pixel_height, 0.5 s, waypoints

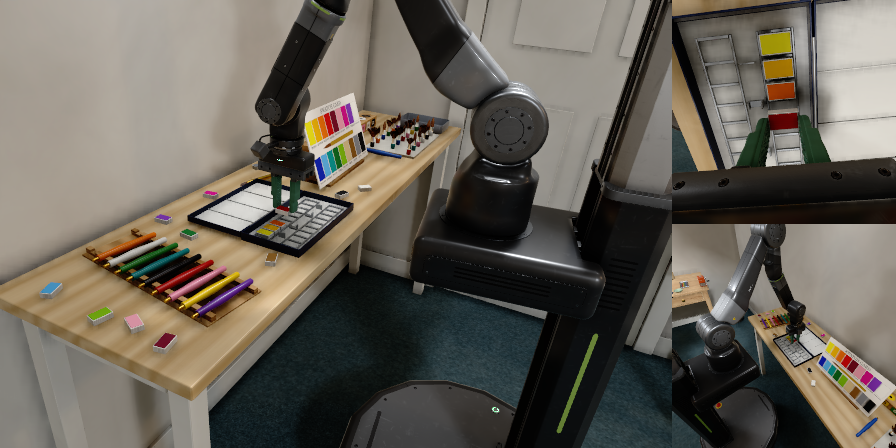R -79 449 972, 0 100 0, -89 0 45, 31. Base. Camera 497, 3 45 89, 100 -7 0

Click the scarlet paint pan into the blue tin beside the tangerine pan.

R285205043500500500469 B500500500
